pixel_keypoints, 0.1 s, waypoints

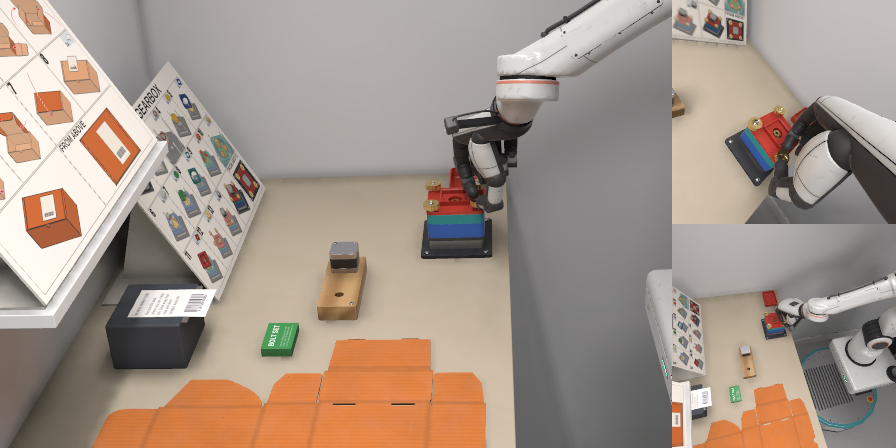R 232 -34 1808, 8 87 48, -29 -44 85, 8, tips 25 45 155, 25 86 157, 9 62 105, -14 57 94, -30 56 84. Base. Camera 1677, -9 -89 -44

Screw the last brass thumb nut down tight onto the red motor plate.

R640367499642473500643463498t500504498i500496498m500500494r500500496l501500496 B500500500
